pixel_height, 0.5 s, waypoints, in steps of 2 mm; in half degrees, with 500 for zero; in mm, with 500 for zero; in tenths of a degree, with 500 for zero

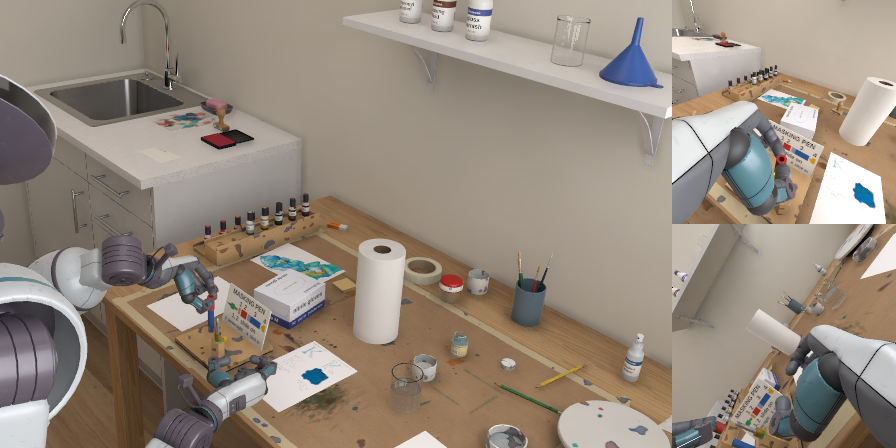R -155 996 1357, -17 4 98, 98 6 17, 21, tips 24 29 133, 25 87 135, 8 55 93. L -227 941 1480, 63 78 -4, -6 0 -100, 2, tips 24 -41 133, 27 -72 135, 9 -56 79. Base. Camera 1854, 2 44 90, 100 -5 0

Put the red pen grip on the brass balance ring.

R239357429500500500501t500500500i500500500m500500500 L218310452500500500498t501494498i500505498m500500500 B500500500
